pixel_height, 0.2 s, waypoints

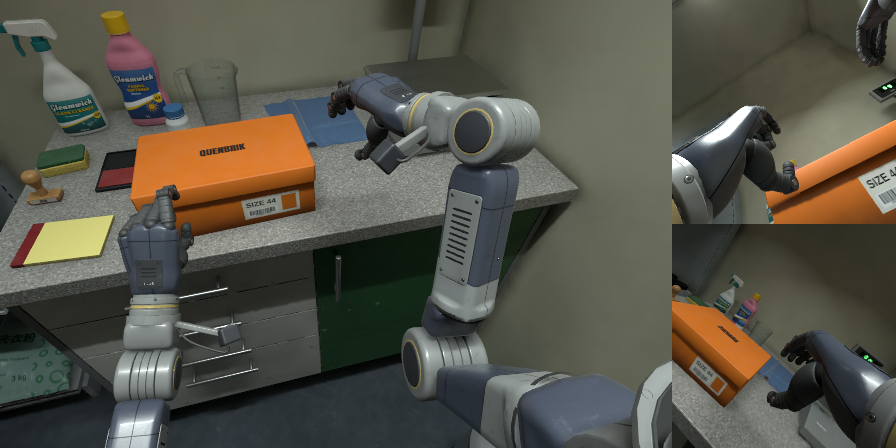R 20 298 484, -35 81 48, -48 -59 65, 60, tips 15 9 124, 21 84 126, 4 84 125, -12 85 122, -27 87 109. L -234 379 401, -4 7 100, -2 100 -7, 30, tips 16 -16 107, 16 -78 107, 6 -44 74, -10 -40 66, -21 -40 59. Camera 522, 0 72 70, 100 0 0

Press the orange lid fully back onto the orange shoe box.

done
